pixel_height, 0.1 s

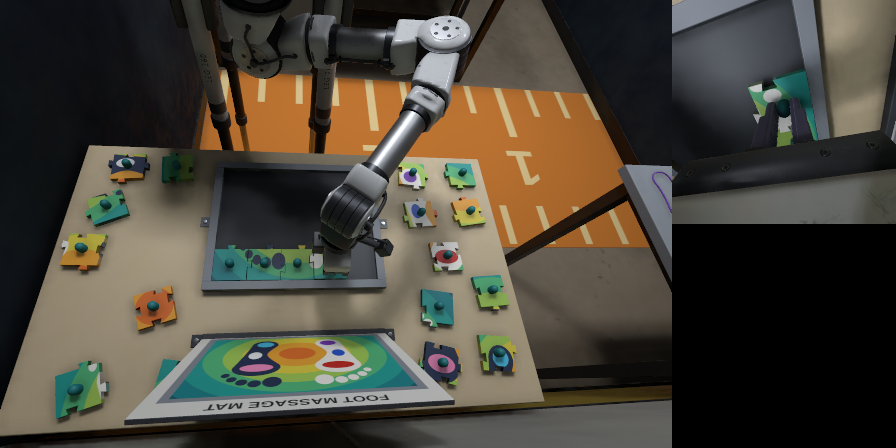R 69 672 239, 0 100 0, 0 0 -100, 16. Base. Camera 711, 11 89 43, 99 -12 0

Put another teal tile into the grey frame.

R330260035500500500484 B500500500
